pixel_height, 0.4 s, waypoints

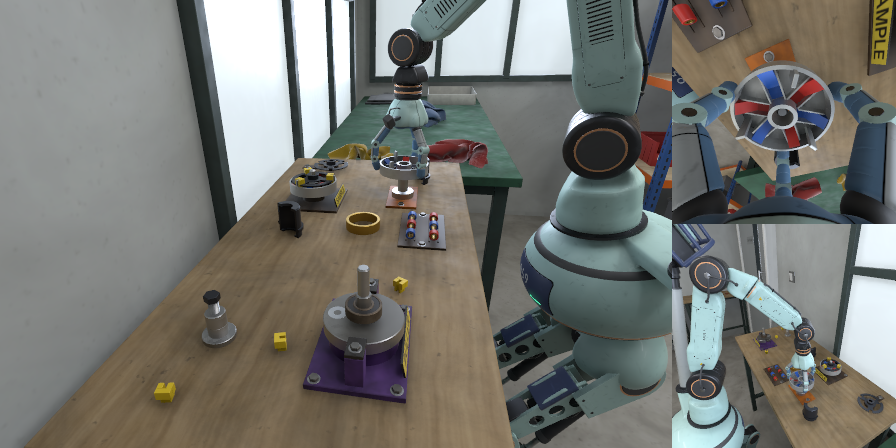R 149 303 925, -2 100 0, -46 0 89, 105, tips 0 -63 148, 53 29 147, -51 28 147. Base. Camera 388, -1 44 90, 100 3 0

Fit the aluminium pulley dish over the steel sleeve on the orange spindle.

R403166078500500500485t500514501i476488499m523491498 B500500500
